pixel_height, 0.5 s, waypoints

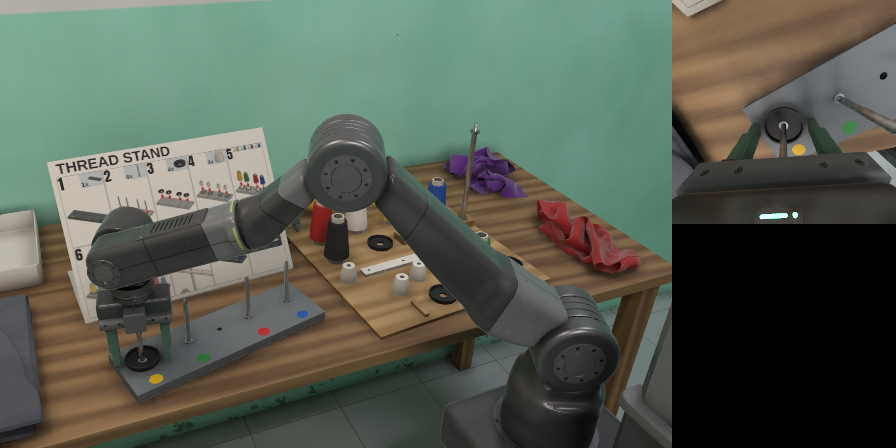R -298 739 844, 0 100 0, 97 0 25, 68. Base. Camera 777, 2 50 87, 100 -3 0

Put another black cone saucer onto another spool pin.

R140339065500500500504 B500500500
